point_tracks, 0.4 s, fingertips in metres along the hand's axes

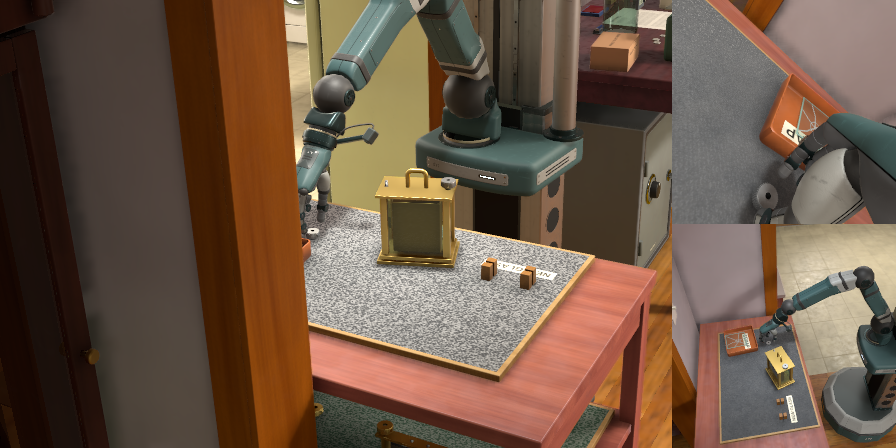R -44 -4 1985, 7 89 45, -59 41 -70, 22, tips 15 21 124, 15 72 125, 6 44 74. Base. Camera 897, -5 -90 -43
0: (305.7, 161.2, 1.931)
1: (318.1, 216.2, 2.000)
2: (304.3, 225.4, 1.971)
3 thumb: (0.015, 0.021, 0.124)
4 index: (0.015, 0.072, 0.125)
5 middle: (0.006, 0.044, 0.074)
base: (0.000, 0.000, 0.000)

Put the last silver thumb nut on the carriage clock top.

0: (306.2, 169.9, 1.938)
1: (318.6, 224.4, 2.007)
2: (304.7, 233.7, 1.978)
4 index: (0.016, 0.072, 0.125)
